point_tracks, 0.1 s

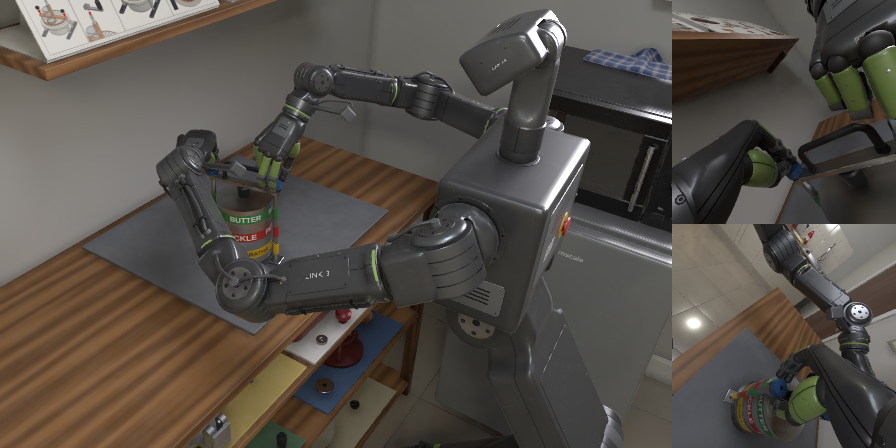R -125 -91 1398, -20 76 62, -51 46 -73, 30, tips 15 24 125, 24 69 126, 6 70 125, -10 40 66, -22 39 59. L -269 -128 1432, -2 35 94, -5 94 -35, 0, tips 15 -47 122, 25 -50 126, 6 -51 126, -10 -41 62, -21 -40 56. Base. Camera 933, 5 -83 -56
0: (284.2, 131.4, 1.323)
1: (282.4, 174.8, 1.416)
2: (268.7, 184.8, 1.380)
3: (0.015, 0.024, 0.125)
4: (0.024, 0.069, 0.126)
5: (0.006, 0.070, 0.125)
6: (-0.010, 0.040, 0.066)
7: (-0.022, 0.039, 0.059)
10: (200.4, 136.9, 1.319)
11: (209.1, 167.4, 1.428)
12: (210.2, 159.0, 1.435)
13: (0.015, -0.047, 0.122)
14: (0.025, -0.050, 0.126)
15: (0.006, -0.051, 0.126)
16: (-0.010, -0.041, 0.062)
17: (-0.021, -0.040, 0.056)
base: (0.000, 0.000, 0.000)

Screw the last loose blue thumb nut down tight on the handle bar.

0: (285.7, 129.8, 1.332)
1: (277.1, 174.3, 1.419)
2: (273.6, 185.9, 1.379)
3: (0.015, 0.026, 0.125)
4: (0.024, 0.067, 0.126)
5: (0.006, 0.068, 0.125)
7: (-0.021, 0.039, 0.059)
10: (200.7, 138.7, 1.322)
11: (209.5, 169.4, 1.431)
12: (210.6, 161.0, 1.438)
13: (0.016, -0.048, 0.122)
14: (0.023, -0.045, 0.124)
15: (0.006, -0.045, 0.124)
16: (-0.010, -0.041, 0.061)
